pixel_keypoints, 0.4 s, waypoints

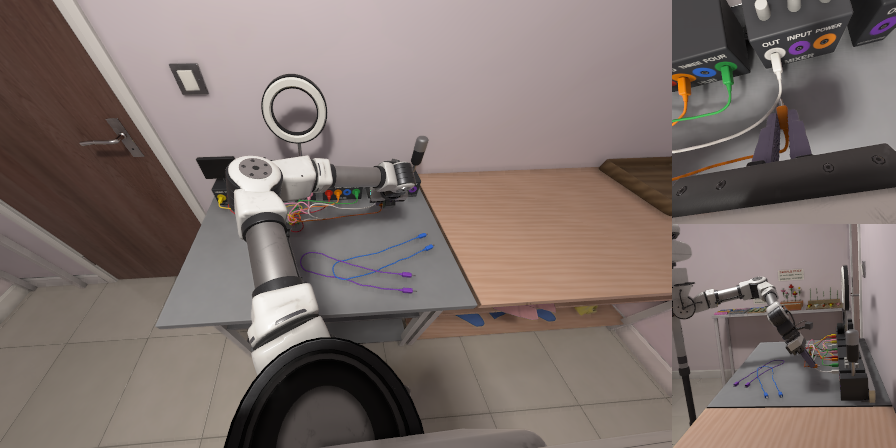R 160 -79 797, -3 18 98, 100 -5 4, 12. Base. Camera 1411, 0 -67 -74

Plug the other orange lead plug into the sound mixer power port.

R567443546553460540558459539 B500500500
